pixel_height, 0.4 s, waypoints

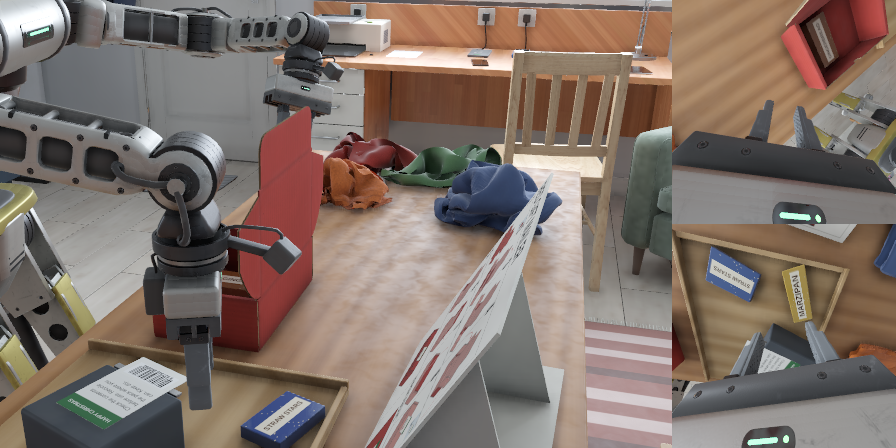R -128 406 650, 1 100 1, 13 1 -99, 58. L -76 357 1298, -13 90 -40, -86 -30 -40, 30. Base. Camera 534, 0 35 93, 100 -1 0

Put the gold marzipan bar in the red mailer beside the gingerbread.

R209412106499497500500 L290150177 B500500500
